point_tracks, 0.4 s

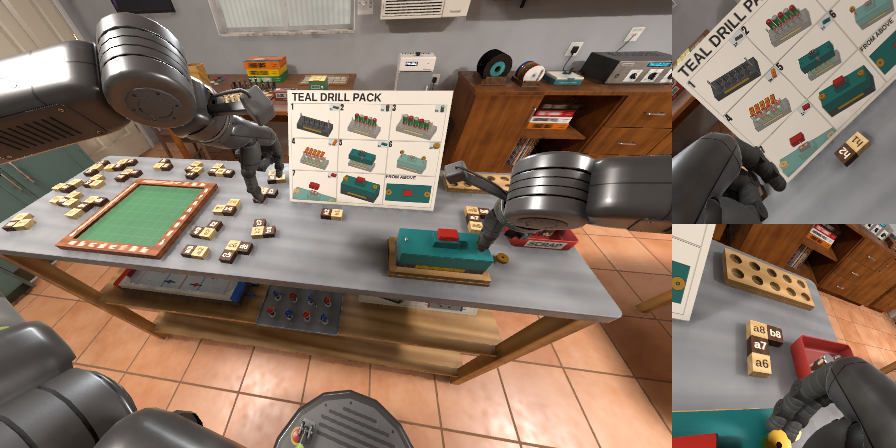R 300 34 450, 3 68 73, 68 -55 49, 16, tips 15 30 124, 23 61 125, 7 61 125, -10 43 55, -22 42 50. L -126 -78 421, 3 69 73, -31 70 -65, 39, tips 15 -9 124, 15 -83 125, 7 -43 74, -10 -40 66, -22 -39 60. Base. Head 18 40. Camera 419, -4 -69 -73
0: (518.3, 193.1, 0.362)
1: (481.2, 245.1, 0.441)
2: (487.6, 234.5, 0.459)
3: (0.015, 0.030, 0.124)
4: (0.023, 0.061, 0.125)
5: (0.007, 0.061, 0.125)
6: (-0.010, 0.043, 0.055)
7: (-0.022, 0.042, 0.050)
10: (247.9, 115.2, 0.334)
11: (259.9, 190.8, 0.402)
12: (275.6, 172.6, 0.440)
13: (0.015, -0.009, 0.124)
14: (0.015, -0.083, 0.125)
15: (0.007, -0.043, 0.074)
16: (-0.010, -0.040, 0.066)
17: (-0.022, -0.039, 0.060)
base: (0.000, 0.000, 0.000)
head: (0.314, 0.700)

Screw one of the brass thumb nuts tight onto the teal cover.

0: (516.5, 193.3, 0.364)
1: (478.5, 240.3, 0.451)
2: (489.1, 239.9, 0.450)
3: (0.018, 0.047, 0.119)
4: (0.021, 0.051, 0.122)
5: (0.006, 0.053, 0.122)
7: (-0.022, 0.042, 0.051)
10: (247.7, 115.2, 0.335)
11: (259.7, 190.8, 0.403)
12: (275.5, 172.6, 0.441)
13: (0.015, -0.010, 0.124)
15: (0.007, -0.044, 0.073)
17: (-0.021, -0.039, 0.060)
